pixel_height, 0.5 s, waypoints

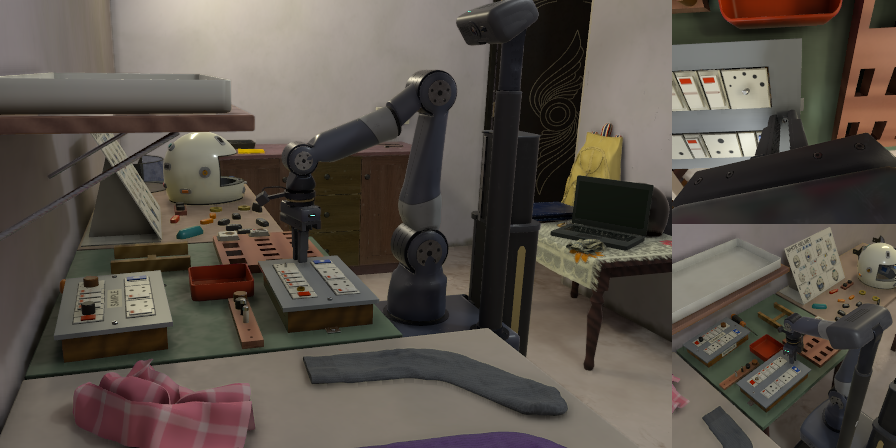R -76 416 1341, 0 100 0, -51 0 86, 15. Base. Camera 462, 0 25 97, 100 -1 0

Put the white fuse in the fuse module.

R291251068500480500512 B500500500
